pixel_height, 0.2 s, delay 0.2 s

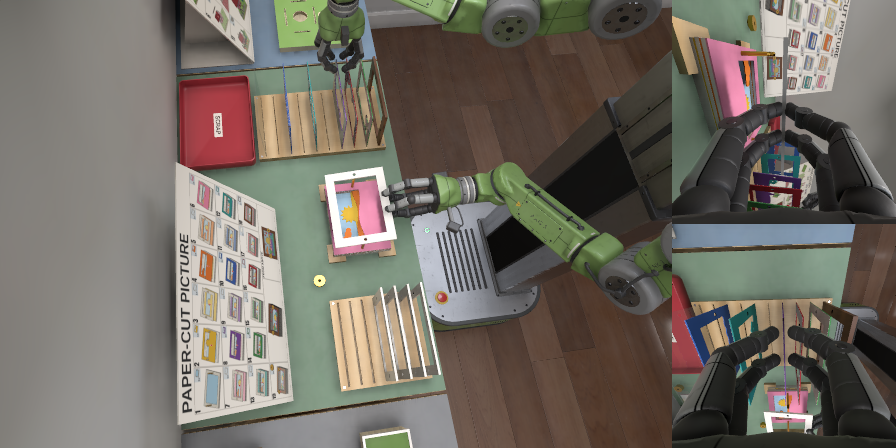R 43 779 678, 0 100 0, 99 0 14, 9, tips 18 -13 147, 18 12 147, -18 12 147, -18 -12 146. L 156 845 363, -98 11 -14, -11 -99 -2, 0, tips 18 6 145, 18 -7 146, -18 -7 146, -18 6 146. Base. Camera 941, 4 94 34, 100 -5 0

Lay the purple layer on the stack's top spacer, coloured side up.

R337062157500500500501i500500500m500500500r500500500 L388202091500501500500t500471481i500542467m500541468r500459468 B500500500
